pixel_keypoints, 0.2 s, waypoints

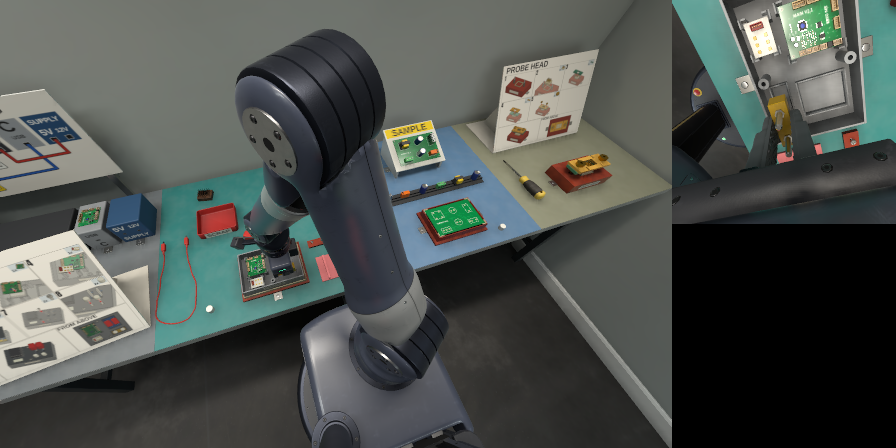R -138 117 708, 0 55 84, -30 -80 52, 17. Base. Head -17 57. Camera 732, 0 -55 -84

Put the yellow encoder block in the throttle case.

R440533507449569512448559500 B500500500
